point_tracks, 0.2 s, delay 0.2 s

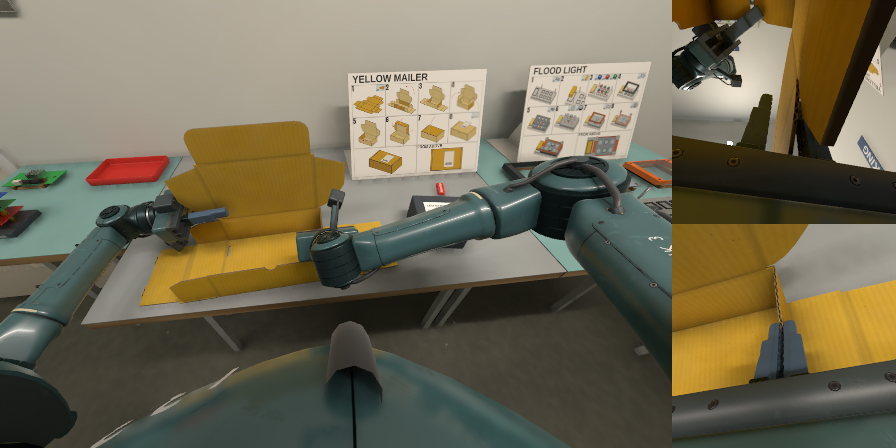R -29 22 544, -14 -13 98, 99 -11 12, 3. L -242 -38 517, 98 -17 5, -17 -80 58, 26. Base. Head 3 46. Camera 1262, 0 -70 -72
0: (328.0, 244.9, 0.427)
1: (316.9, 233.5, 0.543)
2: (327.1, 232.3, 0.546)
10: (163.8, 215.0, 0.511)
11: (222.3, 197.3, 0.530)
12: (220.1, 213.6, 0.504)
base: (0.000, 0.000, 0.000)
head: (0.050, 0.798)

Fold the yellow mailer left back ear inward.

0: (327.1, 245.1, 0.427)
1: (317.0, 233.7, 0.544)
2: (325.8, 232.6, 0.546)
10: (156.9, 216.0, 0.511)
11: (215.6, 198.3, 0.530)
12: (213.1, 214.5, 0.503)
head: (0.049, 0.798)
